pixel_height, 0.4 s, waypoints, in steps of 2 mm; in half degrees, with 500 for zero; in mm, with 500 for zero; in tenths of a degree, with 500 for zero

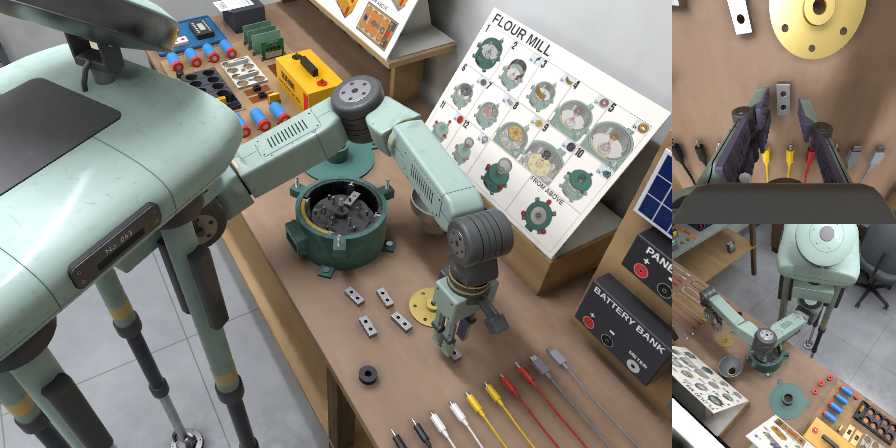R 196 801 518, 0 100 0, 87 0 49, 30. Base. Camera 1651, 0 71 70, 100 0 0

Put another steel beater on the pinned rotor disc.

R450342413500498500500
